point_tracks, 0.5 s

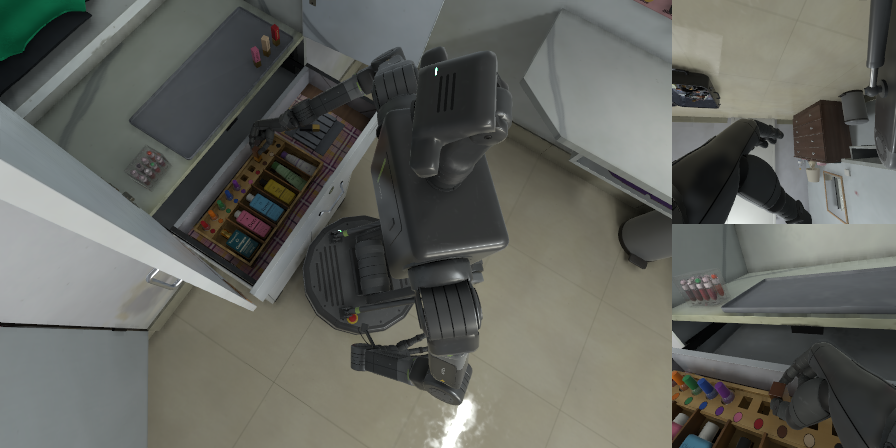R -277 -263 1274, -44 76 47, -84 -53 8, 7, tips 15 31 124, 16 61 125, 7 45 62, -10 42 56, -22 42 50. L 293 379 1162, 90 -41 -16, -40 -62 -68, 96, tips 15 12 123, 21 -106 124, 4 -106 125, -13 -107 122, -28 -104 102. Base. Camera 1815, 7 -29 -95
0: (267.6, 116.3, 1.217)
1: (258.8, 149.4, 1.273)
2: (252.3, 145.4, 1.275)
3: (0.015, 0.031, 0.124)
4: (0.016, 0.061, 0.125)
5: (0.007, 0.045, 0.062)
6: (-0.010, 0.042, 0.056)
7: (-0.022, 0.042, 0.050)
10: (392.2, 355.5, 1.182)
11: (422.7, 334.8, 1.123)
12: (431.2, 349.4, 1.202)
13: (0.015, 0.012, 0.123)
14: (0.021, -0.106, 0.124)
15: (0.004, -0.106, 0.125)
16: (-0.013, -0.107, 0.122)
17: (-0.028, -0.104, 0.102)
base: (0.000, 0.000, 0.000)

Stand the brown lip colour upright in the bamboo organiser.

0: (267.9, 119.0, 1.238)
1: (258.7, 151.3, 1.292)
2: (254.0, 148.5, 1.294)
3: (0.016, 0.048, 0.118)
4: (0.018, 0.045, 0.119)
5: (0.007, 0.044, 0.063)
6: (-0.011, 0.042, 0.056)
10: (392.2, 355.5, 1.182)
11: (422.7, 334.8, 1.123)
12: (431.1, 349.3, 1.202)
